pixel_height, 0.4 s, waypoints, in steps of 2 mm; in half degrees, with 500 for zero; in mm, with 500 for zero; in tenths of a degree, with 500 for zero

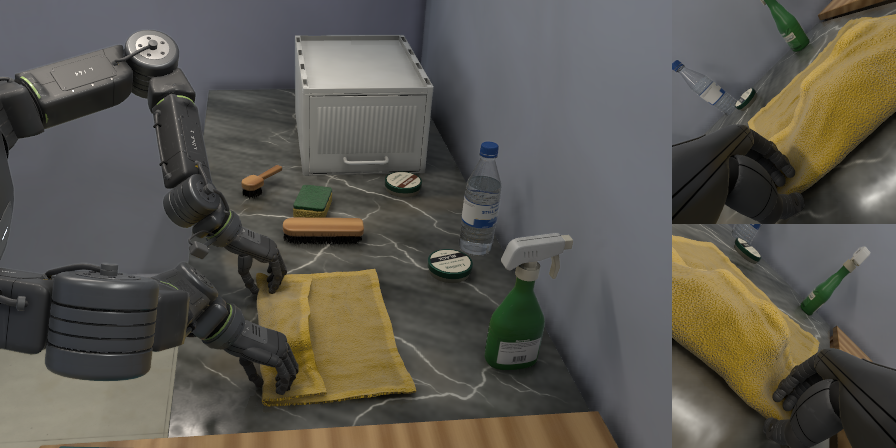R -79 755 803, 7 100 1, 99 -7 12, 16, tips 13 24 104, 18 53 106, 3 53 105, -11 53 102, -23 55 92. L -108 755 1030, 7 100 1, -99 7 -12, 16, tips 13 -25 104, 18 -54 106, 3 -54 105, -11 -52 103, -24 -54 92. Base. Camera 1530, 1 52 86, 100 -2 0

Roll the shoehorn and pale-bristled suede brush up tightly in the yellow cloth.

R270379387500500501484t500504500i500493499m500494500r500492500l500491500 L263287387500500501486t500493500i500510500m500507500r500508499l501510500 B500500500
